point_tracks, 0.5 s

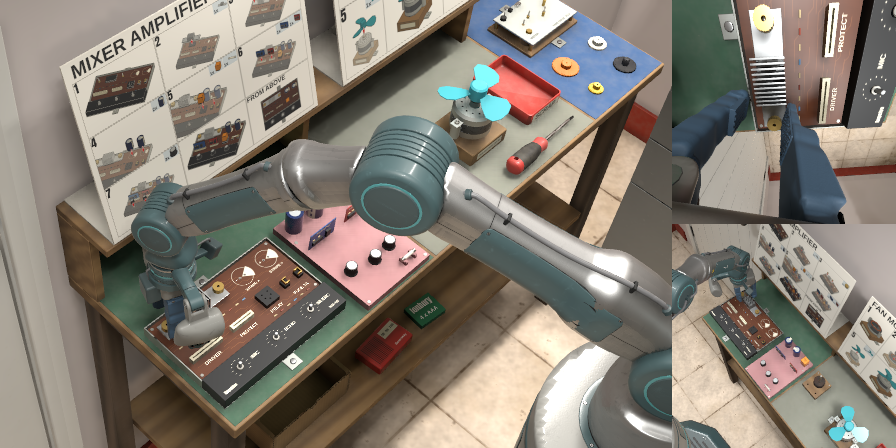R -238 154 1667, -5 65 76, 45 70 -56, 44. Base. Camera 1429, 8 -63 -77
0: (171.6, 276.8, 1.576)
1: (168.5, 309.8, 1.685)
2: (184.3, 341.3, 1.649)
base: (0.000, 0.000, 0.000)

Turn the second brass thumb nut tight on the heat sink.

0: (153.4, 277.5, 1.571)
1: (149.9, 308.8, 1.681)
2: (165.0, 341.2, 1.647)
base: (0.000, 0.000, -0.001)
